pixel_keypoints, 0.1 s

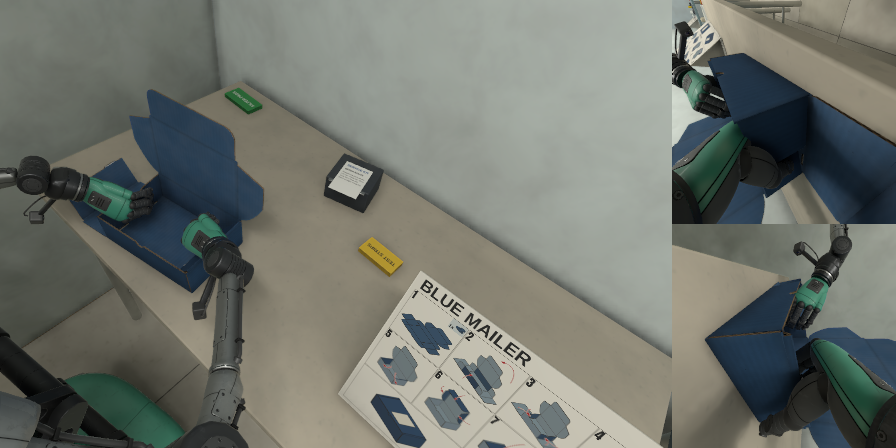R -270 37 877, 5 -1 100, -88 -47 4, 50, tips 16 -9 123, 21 59 126, 4 54 125, -13 55 121, -28 57 109. L -452 -50 941, 30 -18 94, -75 -65 12, 0, tips 15 -39 124, 21 -53 126, 4 -50 124, -12 -45 120, -27 -49 110. Base. Camera 775, 13 -63 -76

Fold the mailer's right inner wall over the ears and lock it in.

R355540505393537502368517504t500500500i498494499m500500500r500500500l500500500 L266484508305466507313477506t499471486i498520491m501504498r501503498l500500500 B500500500
